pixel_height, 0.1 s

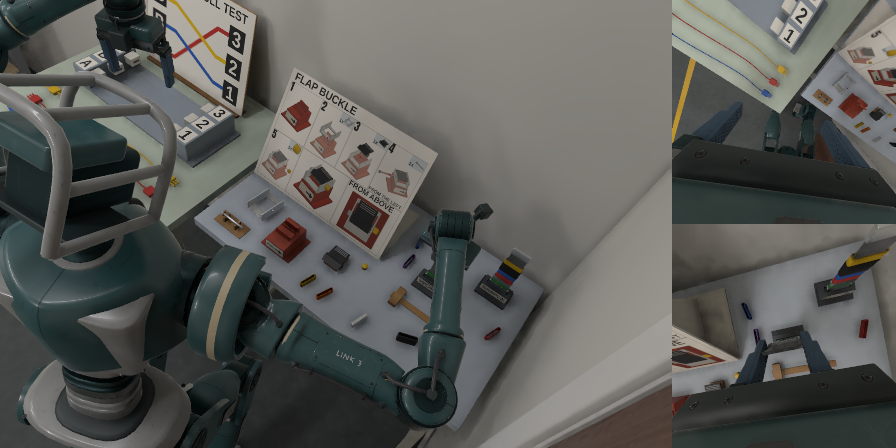R 336 869 585, 26 91 33, 78 0 -62, 46. L -324 649 834, 0 100 0, 96 0 -28, 110. Base. Camera 1011, 8 80 60, 99 -11 0

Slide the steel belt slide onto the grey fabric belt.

R442263106500500500495 B500500500
